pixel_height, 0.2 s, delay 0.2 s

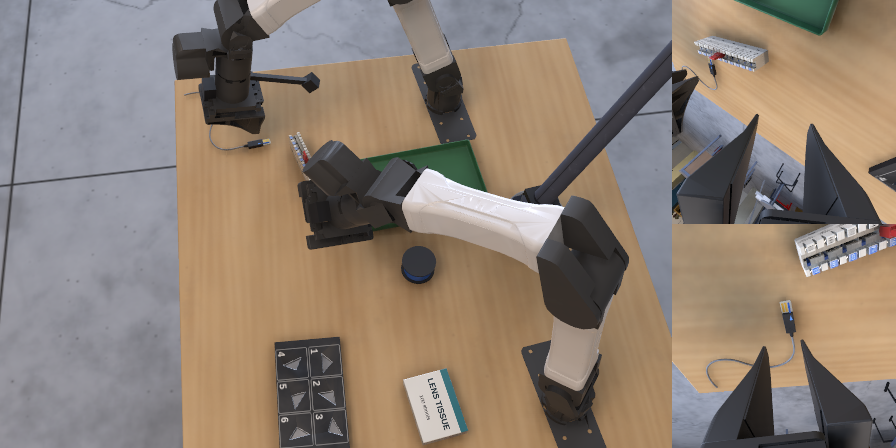R -169 1108 827, -18 98 -4, 24 0 -97, 32. L -9 1045 602, -42 83 36, 16 45 -88, 48. Camera 1169, -2 87 49, 100 2 0

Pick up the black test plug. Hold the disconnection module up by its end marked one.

R253121061500500500501 L337195118490529507500
